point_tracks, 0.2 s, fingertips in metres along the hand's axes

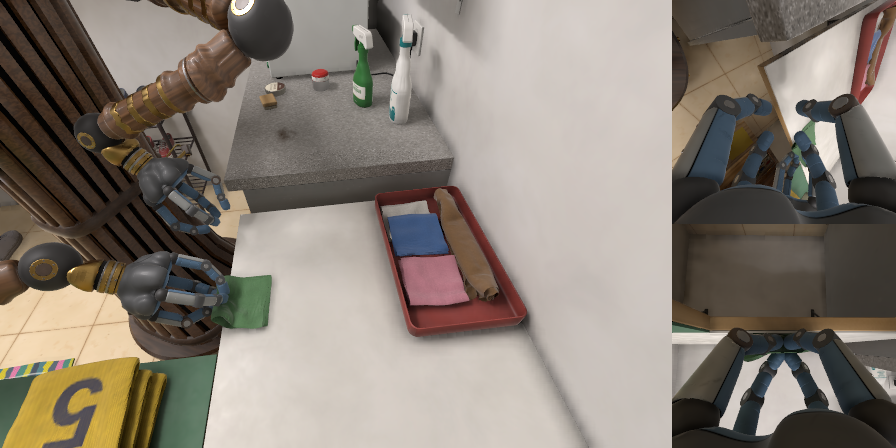R -244 154 654, 84 29 45, 29 -95 7, 11, tips 0 -16 176, 14 -2 175, -2 14 175, -12 2 175. L -302 -20 765, 69 60 41, 66 -75 0, 53, tips 0 37 179, 37 0 179, 0 -36 179, -37 0 179. Base. Camera 1419, -5 -68 -74
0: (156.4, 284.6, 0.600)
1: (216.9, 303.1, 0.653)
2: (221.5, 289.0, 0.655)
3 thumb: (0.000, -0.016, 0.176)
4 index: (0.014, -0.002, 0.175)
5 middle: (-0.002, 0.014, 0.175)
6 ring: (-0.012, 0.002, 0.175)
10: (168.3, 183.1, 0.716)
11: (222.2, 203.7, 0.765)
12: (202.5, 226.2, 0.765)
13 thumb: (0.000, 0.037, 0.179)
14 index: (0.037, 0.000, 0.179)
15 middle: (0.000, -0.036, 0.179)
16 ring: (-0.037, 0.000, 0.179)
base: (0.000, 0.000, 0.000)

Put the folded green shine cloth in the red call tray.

0: (156.8, 282.7, 0.597)
1: (217.9, 299.7, 0.652)
2: (221.1, 290.4, 0.653)
3 thumb: (0.000, -0.012, 0.174)
4 index: (0.008, 0.000, 0.172)
5 middle: (0.000, 0.009, 0.172)
6 ring: (-0.008, 0.000, 0.172)
10: (168.4, 183.1, 0.716)
11: (222.2, 203.8, 0.765)
12: (202.6, 226.2, 0.765)
